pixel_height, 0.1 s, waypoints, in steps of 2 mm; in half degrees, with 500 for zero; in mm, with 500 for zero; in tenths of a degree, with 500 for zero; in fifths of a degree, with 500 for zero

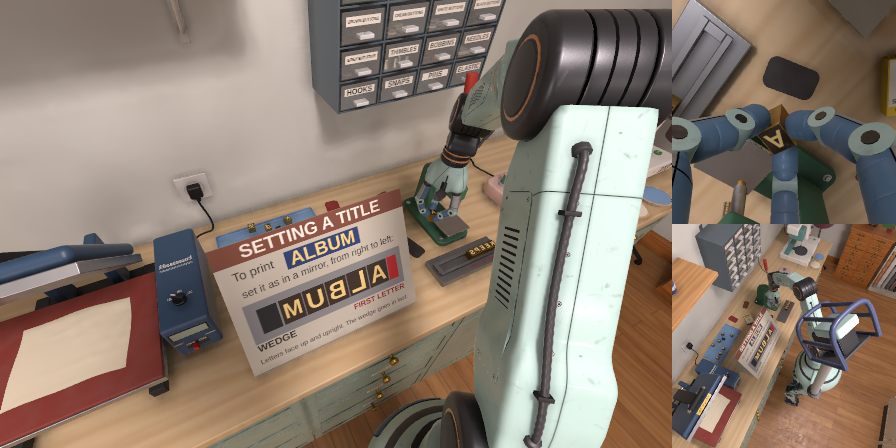R 239 542 538, -11 99 -6, -57 -1 82, 15, tips 0 -19 146, 9 5 145, -15 10 146. Base. Head -25 47. Camera 1570, 0 74 68, 100 0 0

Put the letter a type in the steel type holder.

R455237486509473491485t500508497i494497497m509492495 B500500500 E498499
